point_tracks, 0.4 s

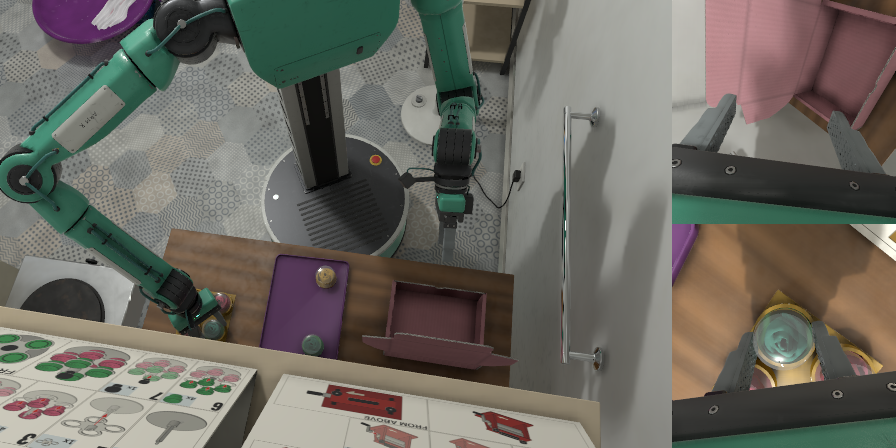R -314 264 1370, 24 58 78, -81 57 -17, 52. L 226 47 1119, -2 94 34, 10 -34 94, 86. Base. Camera 1380, -6 -38 -92
0: (189.3, 305.7, 1.276)
1: (222.7, 319.0, 1.376)
2: (198.8, 336.0, 1.364)
10: (449.5, 189.8, 1.078)
11: (442.3, 236.4, 1.169)
12: (446.8, 255.7, 1.069)
base: (0.000, 0.000, 0.000)

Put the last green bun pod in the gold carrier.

0: (188.4, 305.2, 1.271)
1: (224.6, 316.9, 1.371)
2: (195.2, 337.7, 1.357)
10: (449.5, 189.7, 1.078)
11: (442.4, 236.3, 1.169)
12: (446.8, 255.6, 1.069)
